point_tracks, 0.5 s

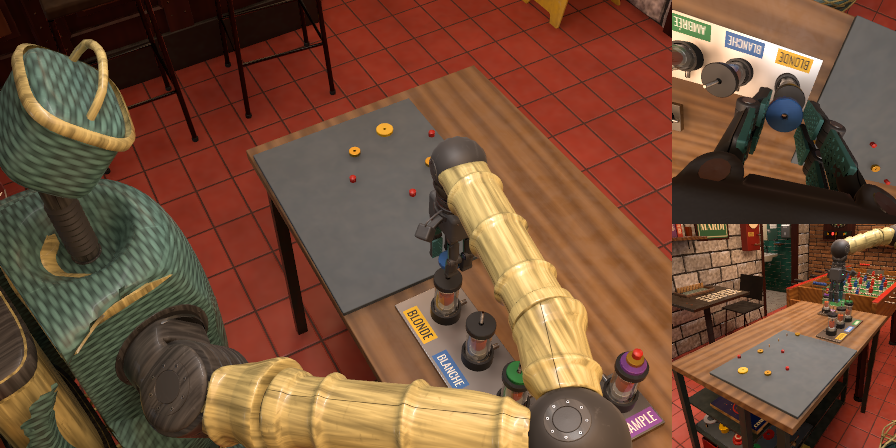R 204 55 1342, 7 64 77, -43 -67 60, 39. Base. Camera 2124, -7 -65 -76
0: (453.4, 210.1, 1.250)
1: (458.7, 265.8, 1.324)
2: (441.5, 242.7, 1.360)
base: (0.000, 0.000, 0.000)

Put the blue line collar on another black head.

0: (487.8, 252.4, 1.200)
1: (490.3, 306.3, 1.276)
2: (474.3, 285.1, 1.306)
